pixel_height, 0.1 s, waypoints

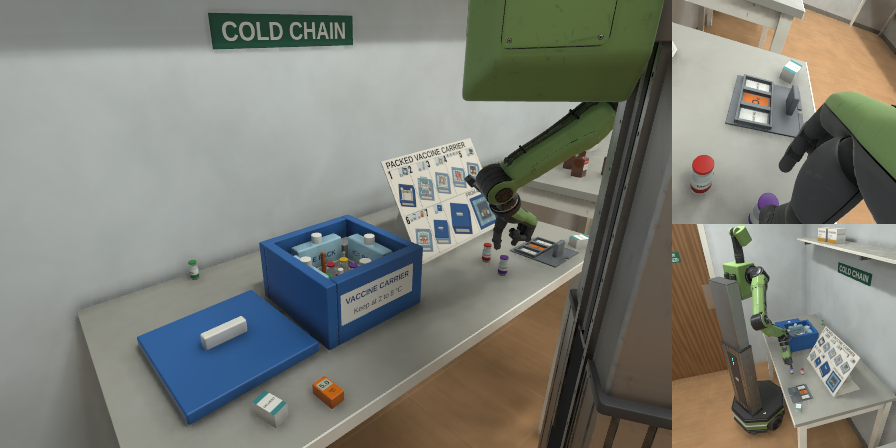R 409 457 934, -6 97 23, 94 -2 34, 20, tips 16 22 124, 15 71 126, 6 43 74, -10 40 66. Base. Camera 548, -1 39 92, 100 4 0

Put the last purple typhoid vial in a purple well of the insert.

R505248073500499500501t500500500i500500500m500500500r500500500 B500500500
